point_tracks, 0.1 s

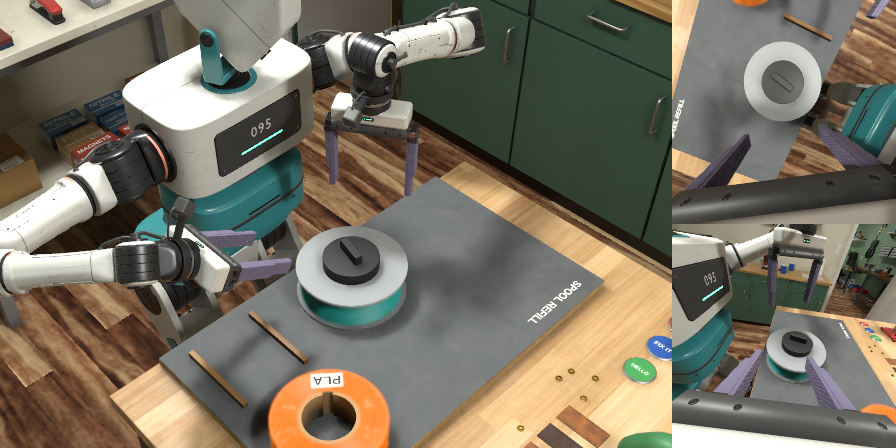R -117 46 1454, 64 -4 76, 68 49 -55, 80. L 62 -76 1563, 2 73 68, -97 -16 20, 124. Base. Camera 1203, -2 -73 -68
0: (209.3, 256.0, 1.362)
1: (245.3, 236.2, 1.481)
2: (283.8, 266.6, 1.426)
10: (370.6, 125.3, 1.482)
11: (330.7, 174.0, 1.578)
12: (409.9, 186.4, 1.549)
base: (0.000, 0.000, 0.000)

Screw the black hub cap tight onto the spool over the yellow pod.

done
